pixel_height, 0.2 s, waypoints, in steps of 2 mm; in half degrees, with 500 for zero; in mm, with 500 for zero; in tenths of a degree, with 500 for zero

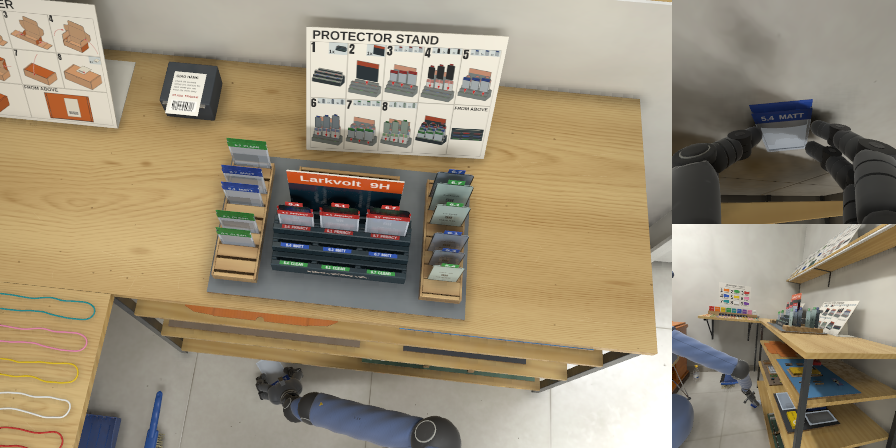R -204 2174 288, -31 82 47, -90 -9 -43, 60, tips 0 -40 176, 15 44 178, -15 40 178. Base. Camera 2200, 0 93 36, 100 0 0

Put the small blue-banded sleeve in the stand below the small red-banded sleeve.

R276375013500500499518t500486500i500503500m500508500 B500500500
